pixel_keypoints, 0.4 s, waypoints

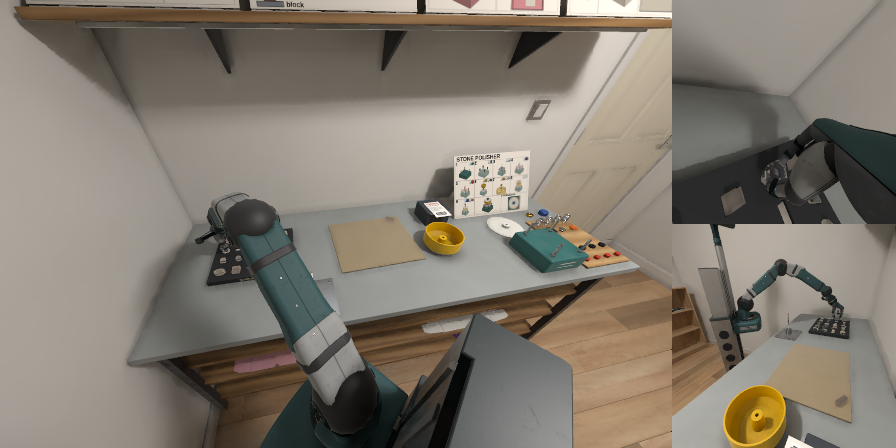R -450 88 899, 0 78 63, -64 -48 60, 13, tips 15 28 124, 15 66 125, 7 45 63. Base. Head -51 39. Camera 1443, 0 -78 -63

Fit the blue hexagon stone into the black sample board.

R379498507389535511387531502t501508498i501493499m500500500 B500500500 E500500
